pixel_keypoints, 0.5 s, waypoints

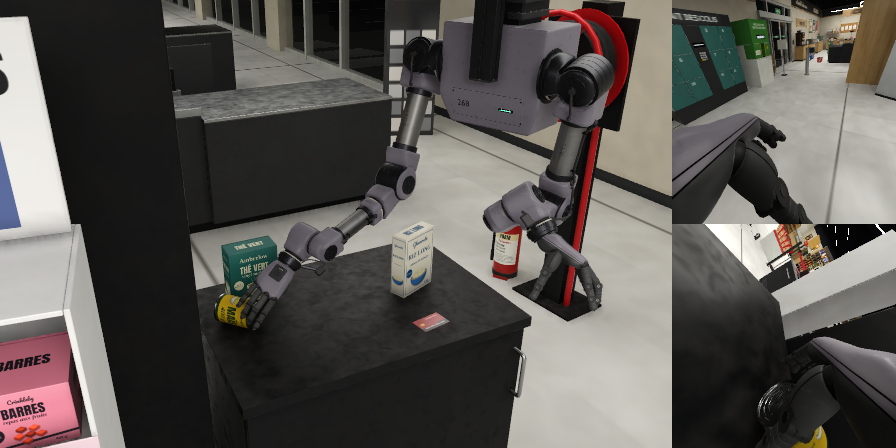R -192 230 1622, -47 77 44, -30 32 -90, 96, tips 15 -10 123, 26 102 126, 5 104 125, -16 104 122, -39 101 104. L 472 156 1289, -16 99 -5, -94 -14 31, 96, tips 15 12 123, 26 -105 124, 5 -106 125, -16 -106 122, -40 -102 103. Base. Camera 940, -1 -91 -42

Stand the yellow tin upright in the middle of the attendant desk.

R423588507417616512394649517t500500500i500502499m500500500r500500500l500500501 L733526500 B500500500
